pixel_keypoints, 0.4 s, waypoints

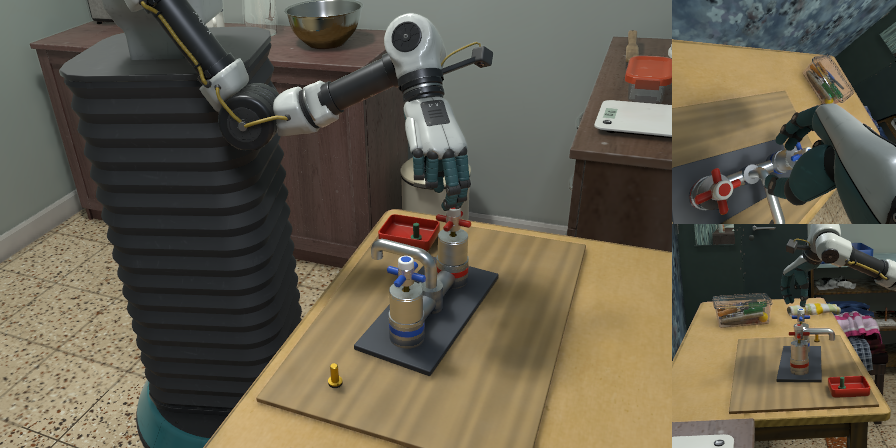R 160 -46 996, 6 86 50, 22 48 -85, 39, tips 15 20 125, 24 74 125, 7 74 125, -10 40 66, -21 39 60. Base. Camera 682, -7 -86 -50

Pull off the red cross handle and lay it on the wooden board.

R620327549610424547625450546t500500500i500500500r500500500l500500500 B500500500
